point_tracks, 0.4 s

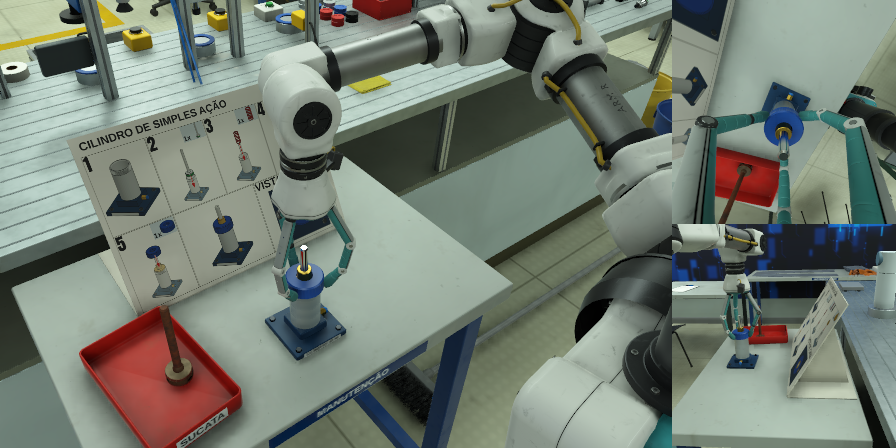R -46 84 884, -2 77 64, 51 56 -65, 50, tips 0 -31 198, 26 16 199, -28 17 199. Camera 742, 2 -77 -64
0: (303.2, 217.0, 0.807)
1: (293.3, 264.8, 0.907)
2: (315.5, 293.9, 0.861)
3: (0.000, -0.031, 0.198)
4: (0.026, 0.016, 0.199)
5: (-0.028, 0.017, 0.199)

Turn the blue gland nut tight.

0: (302.5, 217.3, 0.807)
1: (308.9, 267.2, 0.904)
2: (297.6, 292.3, 0.862)
3: (0.000, 0.012, 0.181)
4: (-0.028, -0.015, 0.171)
5: (0.025, -0.019, 0.171)
